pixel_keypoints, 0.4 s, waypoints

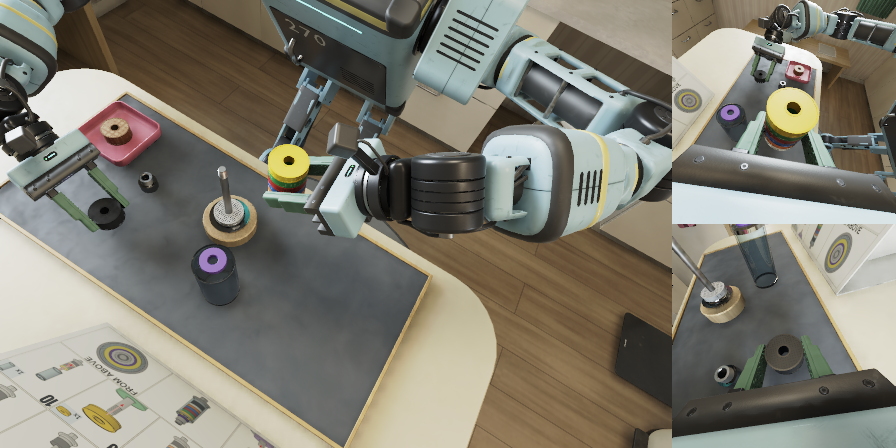R -366 -18 621, 57 73 37, -56 68 -48, 47. L -63 -52 494, -82 -10 56, 42 -77 49, 47. Base. Camera 1476, 16 -46 -87

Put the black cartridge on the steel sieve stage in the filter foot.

R235310334322405346291440350 L532443500461413495438462504
